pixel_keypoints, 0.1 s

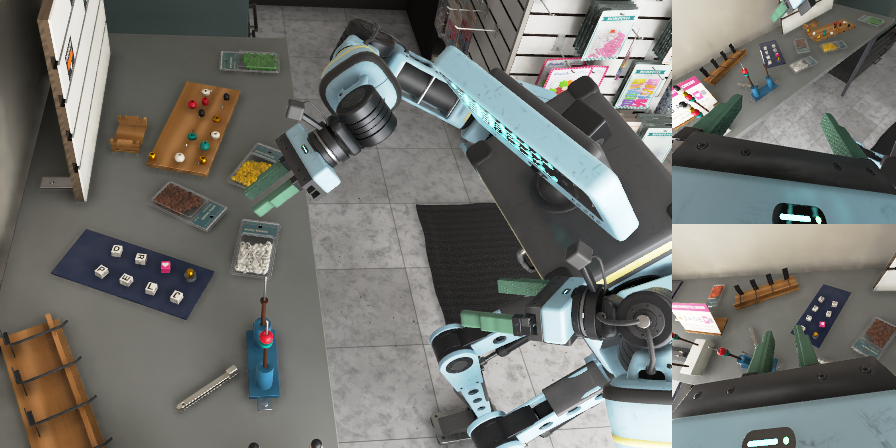R -120 -38 1105, -80 59 14, -41 -69 60, 28. L 209 105 985, -81 -3 59, 57 -29 77, 110. Base. Camera 1832, 11 -68 -72

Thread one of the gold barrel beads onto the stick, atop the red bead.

R475357526418439530410412526 L739627500 B500500500
